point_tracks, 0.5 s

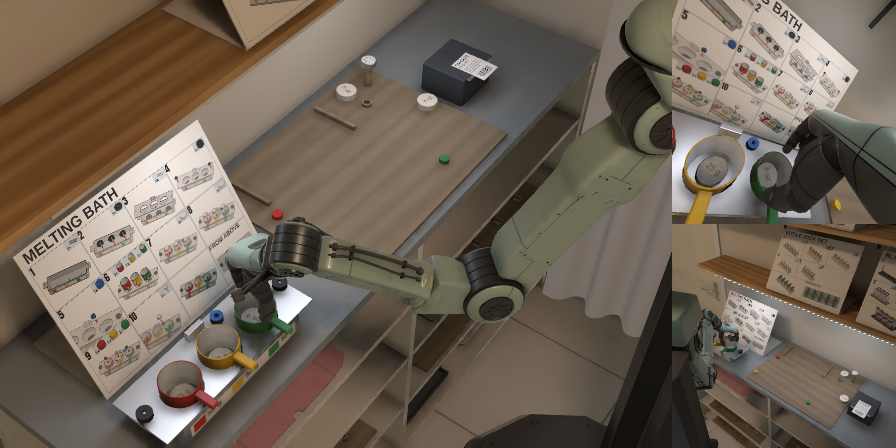R -143 128 1698, 0 69 73, -54 -61 58, 40, tips 20 15 149, 20 97 151, 8 52 89, -13 48 80. Base. Camera 1422, 0 -69 -72
0: (247.2, 250.6, 1.611)
1: (260.6, 308.7, 1.680)
2: (243.3, 285.9, 1.715)
3: (0.020, 0.015, 0.149)
4: (0.020, 0.097, 0.151)
5: (0.008, 0.052, 0.089)
6: (-0.013, 0.048, 0.080)
base: (0.000, 0.000, 0.000)

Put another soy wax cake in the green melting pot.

0: (264.5, 267.8, 1.575)
1: (280.7, 329.2, 1.643)
2: (253.1, 296.7, 1.687)
3: (0.020, -0.002, 0.149)
4: (0.020, 0.114, 0.151)
5: (0.008, 0.052, 0.090)
6: (-0.013, 0.048, 0.079)
